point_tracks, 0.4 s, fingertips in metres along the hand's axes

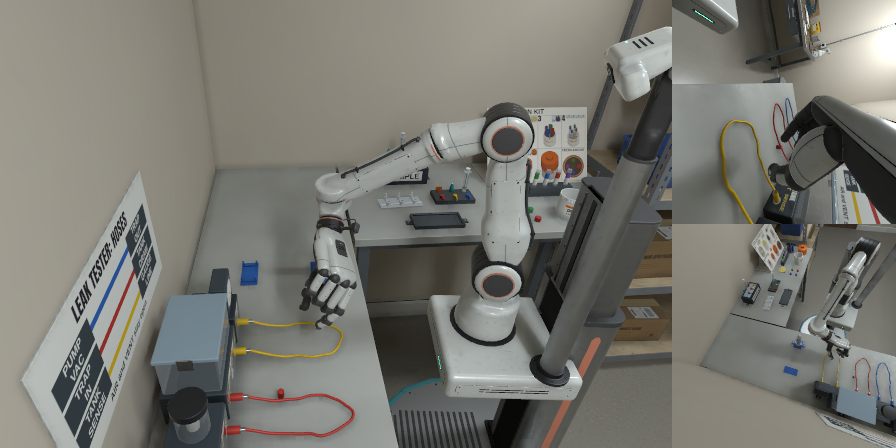R -52 207 1071, -51 85 14, 53 44 -72, 30, tips 22 30 176, 22 101 178, 9 62 104, -14 57 93, -30 56 84. Base. Camera 863, 2 -83 -55
0: (339.0, 268.9, 1.054)
1: (307.5, 305.5, 1.089)
2: (318.1, 317.9, 1.053)
3 thumb: (0.022, 0.030, 0.176)
4 index: (0.022, 0.101, 0.178)
5 middle: (0.009, 0.062, 0.104)
6 ring: (-0.014, 0.057, 0.093)
7 little: (-0.030, 0.056, 0.084)
base: (0.000, 0.000, 0.000)

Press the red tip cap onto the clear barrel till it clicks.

0: (315.3, 297.0, 0.989)
1: (285.0, 339.1, 1.017)
2: (300.2, 352.6, 0.984)
3 thumb: (0.021, 0.029, 0.176)
4 index: (0.021, 0.105, 0.178)
5 middle: (0.009, 0.062, 0.105)
6 ring: (-0.014, 0.058, 0.094)
7 little: (-0.030, 0.056, 0.085)
